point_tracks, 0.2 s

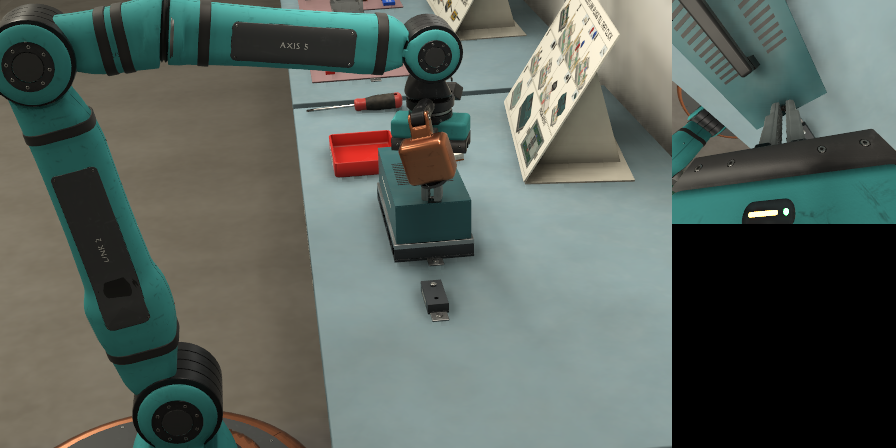R 145 -49 1637, 6 90 43, 97 6 -25, 8. Base. Camera 782, -5 -90 -43
0: (429.5, 115.7, 1.586)
1: (422.1, 190.0, 1.641)
2: (440.1, 191.0, 1.634)
base: (0.000, 0.000, 0.000)

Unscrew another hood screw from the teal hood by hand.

0: (429.5, 115.8, 1.585)
1: (424.8, 191.8, 1.635)
2: (437.1, 189.4, 1.640)
